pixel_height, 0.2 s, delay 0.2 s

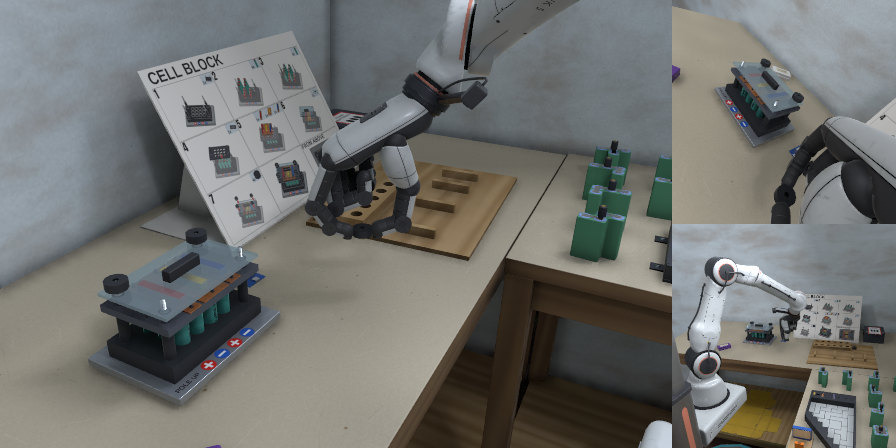R 35 387 749, 1 99 -11, -100 1 0, 9, tips 25 45 154, 26 87 156, 9 64 89, -14 61 79, -31 59 72. Base. Camera 469, 0 44 90, 100 0 0

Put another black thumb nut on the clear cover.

R303246104499490501491t501509497i501491496m500499501r500500500l501500500 B500500500
